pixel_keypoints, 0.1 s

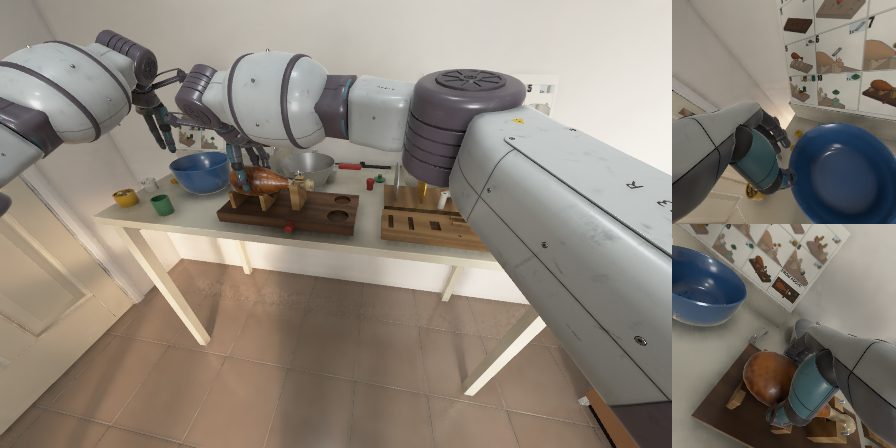R -239 -133 658, 6 81 58, 15 -59 79, 77, tips 22 9 153, 33 106 155, 9 106 155. L -542 -258 725, 1 80 60, 71 42 -57, 38, tips 21 -29 153, 34 -87 154, 9 -87 154. Base. Head 0 36. Camera 393, 0 -80 -60

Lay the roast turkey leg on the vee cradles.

R406369501412441510424423493t500509499i500495500m500496499 L314318498334382503330377495t500500500 B500500500 E500500
